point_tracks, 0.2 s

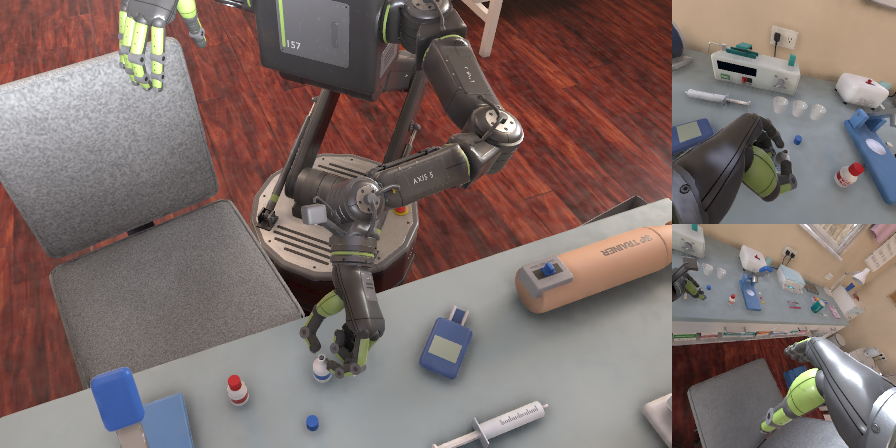R -227 -235 792, 0 65 76, -41 70 -59, 96, tips 15 -12 123, 21 106 124, 4 106 125, -13 107 122, -28 104 102. L -22 186 736, -56 81 19, -66 -57 49, 10, tips 17 -29 106, 18 -64 108, 6 -44 74, -10 -40 66, -21 -39 60. Camera 720, -1 -65 -76
0: (155.8, -22.9, 0.701)
1: (199.3, 39.6, 0.826)
2: (152.5, 81.7, 0.758)
3: (0.015, -0.012, 0.123)
4: (0.021, 0.106, 0.124)
5: (0.004, 0.106, 0.125)
6: (-0.013, 0.107, 0.122)
7: (-0.028, 0.104, 0.102)
10: (370.0, 291.5, 0.714)
11: (311.5, 354.1, 0.744)
12: (326.1, 369.9, 0.729)
13: (0.017, -0.029, 0.106)
14: (0.018, -0.064, 0.108)
15: (0.006, -0.044, 0.074)
16: (-0.010, -0.040, 0.066)
17: (-0.021, -0.039, 0.060)

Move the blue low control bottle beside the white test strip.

0: (155.8, -22.8, 0.701)
1: (199.3, 39.6, 0.826)
2: (152.4, 81.7, 0.758)
10: (368.4, 292.5, 0.715)
11: (310.3, 355.5, 0.744)
12: (325.2, 371.4, 0.729)
14: (0.017, -0.064, 0.108)
15: (0.006, -0.043, 0.074)
